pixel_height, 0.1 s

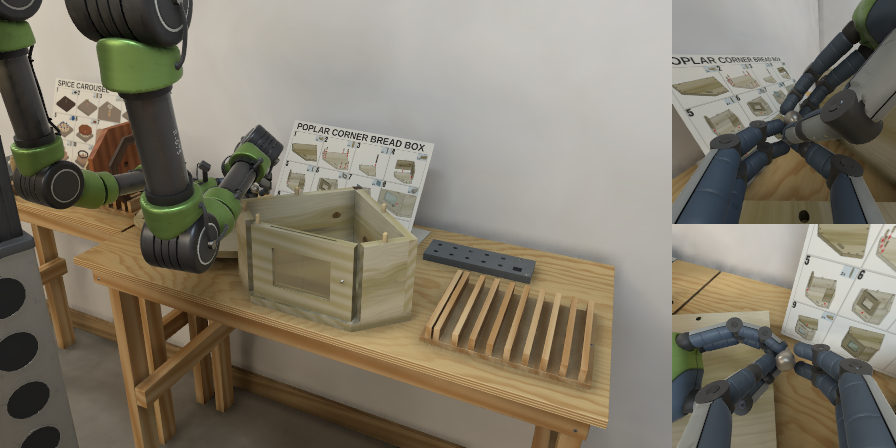R -194 513 1318, 12 67 73, 99 -12 -6, 20, tips 0 -18 146, 12 19 146, -12 18 147. L -204 531 1334, 99 4 9, 8 24 -97, 0, tips 0 10 145, 12 -8 146, -12 0 144. Base. Camera 654, 1 42 91, 100 -2 0

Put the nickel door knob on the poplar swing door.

R253187141500500500490t500506500i500495500m500494500 L250192123t500491496i500511495m500501500 B500500500
